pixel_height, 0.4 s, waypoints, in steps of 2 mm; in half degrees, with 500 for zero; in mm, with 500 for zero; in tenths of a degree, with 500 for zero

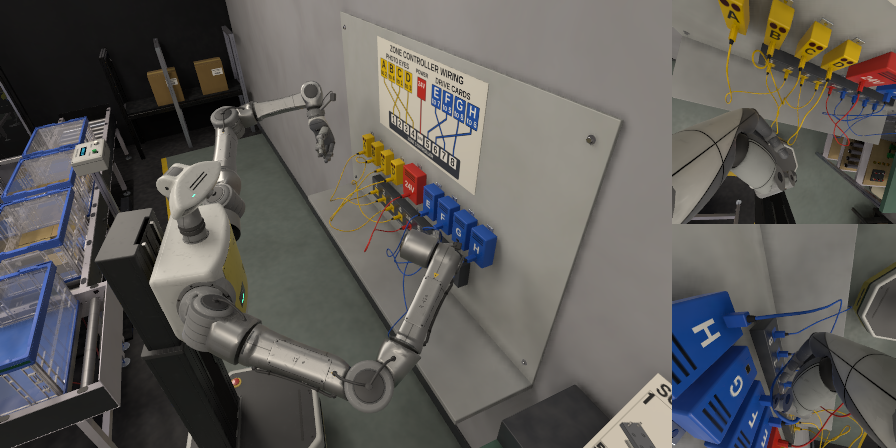R 215 788 929, 36 9 93, -6 100 -7, 10, tips 15 32 135, 16 69 135, 7 47 80, -11 44 71. L -108 685 1297, -12 38 -92, -34 -88 -32, 10, tips 15 -32 134, 16 -69 135, 7 -47 80, -11 -43 71. Base. Camera 1856, -6 60 80, 100 10 0

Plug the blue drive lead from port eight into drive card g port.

R436241534500500500501t500500499i500500500m500500500r500500500 L323155586500500500501t500500500i500500500m500500500r500500500
